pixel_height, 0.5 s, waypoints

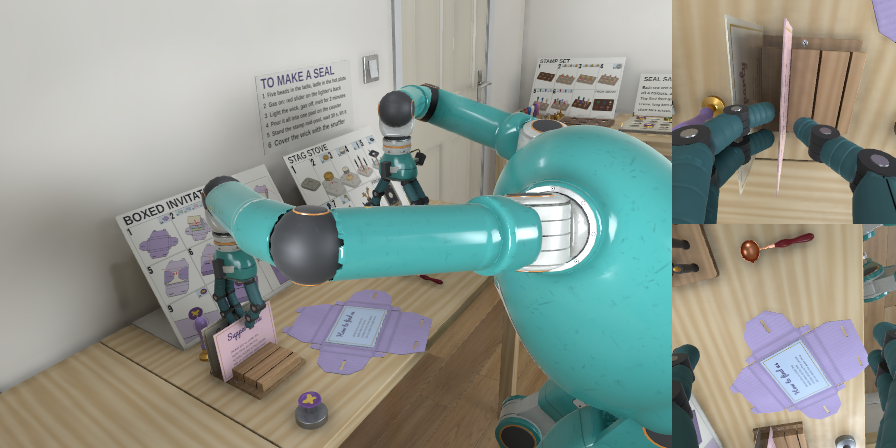R 108 417 1055, -1 100 -1, 69 0 -73, 126, tips 0 -75 146, 12 74 147, -12 74 147. L -206 501 816, -1 100 0, 79 0 -61, 14, tips 0 16 145, 12 -15 146, -12 -15 146. Base. Camera 607, -3 37 93, 100 7 0

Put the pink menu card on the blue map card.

R398216190t500500500i500500500m500500500 L244321099500500500495t500496501i500504501m500504501 B500500500
